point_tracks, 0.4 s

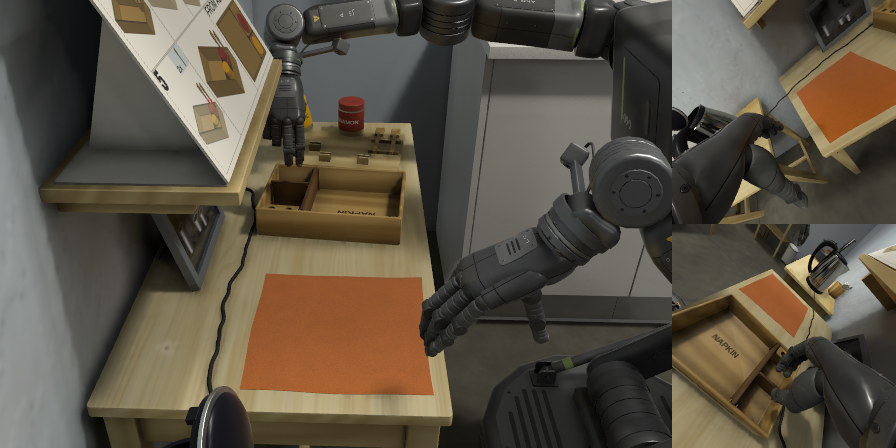R -75 -125 1201, -1 85 53, 4 53 -85, 24, tips 14 27 125, 24 65 126, 6 65 126, -10 41 59, -22 41 54. L 161 116 720, 0 85 53, 100 2 -3, 96, tips 15 12 123, 21 -106 124, 4 -106 125, -13 -107 122, -28 -104 102. Base. Camera 641, 0 -85 -53
0: (291.4, 89.6, 1.137)
1: (293.1, 148.0, 1.219)
2: (292.9, 158.8, 1.182)
3: (0.014, 0.027, 0.125)
4: (0.024, 0.065, 0.126)
5: (0.006, 0.065, 0.126)
6: (-0.010, 0.041, 0.059)
7: (-0.022, 0.041, 0.054)
10: (499.0, 238.3, 0.656)
11: (539.1, 332.4, 0.718)
12: (430.6, 329.9, 0.722)
13: (0.015, 0.012, 0.123)
14: (0.021, -0.106, 0.124)
15: (0.004, -0.106, 0.125)
16: (-0.013, -0.107, 0.122)
17: (-0.028, -0.104, 0.102)
base: (0.000, 0.000, 0.000)

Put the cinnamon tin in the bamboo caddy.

0: (313.4, 79.8, 1.160)
1: (304.2, 130.4, 1.264)
2: (322.2, 153.8, 1.190)
3: (0.015, -0.002, 0.124)
4: (0.024, 0.094, 0.125)
5: (0.006, 0.094, 0.125)
6: (-0.010, 0.041, 0.063)
7: (-0.022, 0.039, 0.058)
10: (498.3, 238.7, 0.657)
11: (538.5, 332.8, 0.719)
12: (430.1, 330.4, 0.722)
